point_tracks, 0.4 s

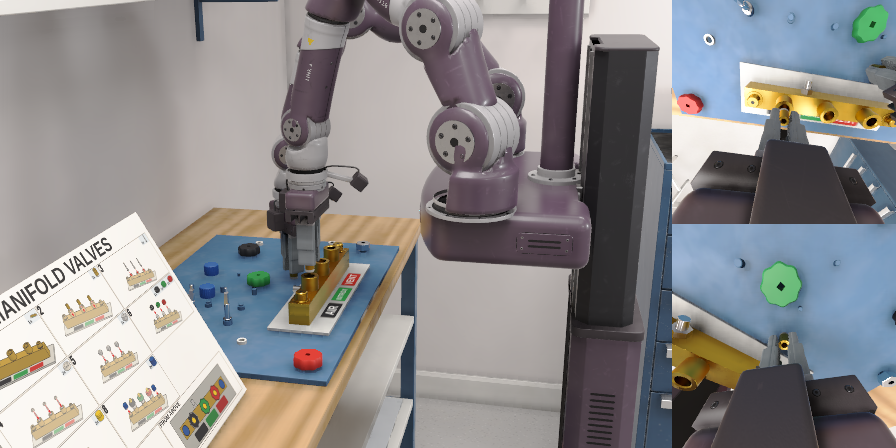R -82 79 1601, 2 96 29, -54 -24 81, 15. L -46 54 1417, 2 95 30, 27 -29 92, 14. Base. Camera 590, -2 -95 -30
0: (290.3, 203.9, 1.565)
1: (296.9, 266.3, 1.587)
2: (287.9, 261.3, 1.615)
10: (306.3, 186.9, 1.381)
11: (311.1, 251.7, 1.432)
12: (305.1, 258.2, 1.401)
base: (0.000, 0.000, 0.000)

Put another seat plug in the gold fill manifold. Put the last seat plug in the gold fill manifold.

0: (290.3, 203.9, 1.566)
1: (296.2, 266.0, 1.589)
2: (288.5, 261.6, 1.613)
10: (306.4, 197.1, 1.386)
11: (310.9, 261.7, 1.436)
12: (305.6, 267.6, 1.408)
